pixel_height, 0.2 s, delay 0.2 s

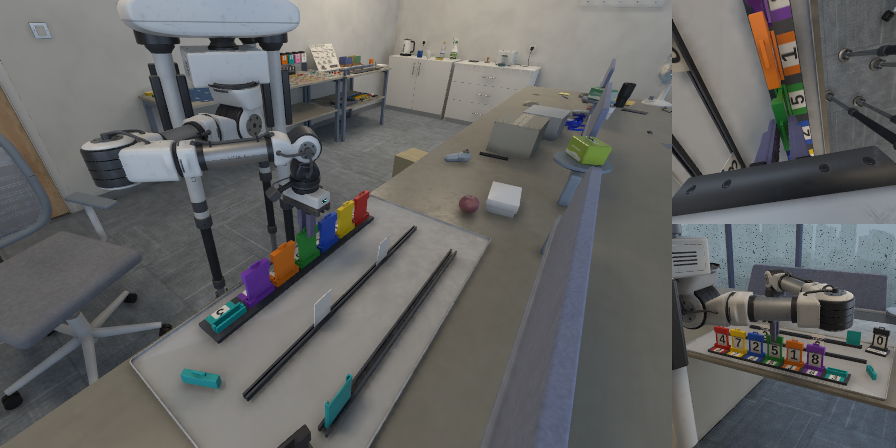R -63 452 632, 0 100 0, -79 0 61, 13. Base. Camera 567, 1 56 83, 100 -2 0

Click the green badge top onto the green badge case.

R306236094500500500487 B500500500
